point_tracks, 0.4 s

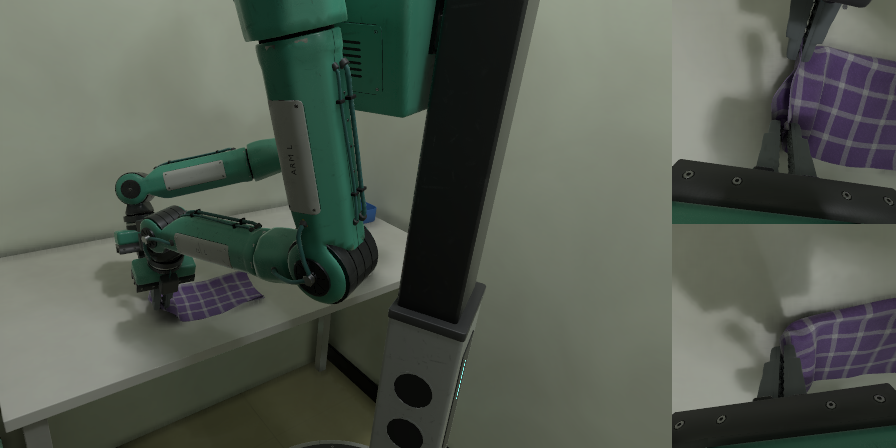R -415 128 1049, 9 99 12, 83 -15 55, 2. L -365 163 981, -28 74 61, 82 -14 55, 9. Base. Camera 603, 9 -92 -38
0: (141.4, 227.4, 1.034)
1: (143.9, 281.5, 1.043)
2: (154.3, 279.4, 1.055)
10: (163.7, 261.4, 0.908)
11: (167.2, 299.4, 0.990)
12: (152.8, 302.6, 0.973)
base: (0.000, 0.000, 0.000)

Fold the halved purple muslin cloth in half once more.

0: (141.8, 226.8, 1.034)
1: (144.5, 280.8, 1.043)
2: (153.9, 278.9, 1.054)
10: (163.8, 260.5, 0.908)
11: (166.2, 298.8, 0.988)
12: (154.0, 301.5, 0.974)
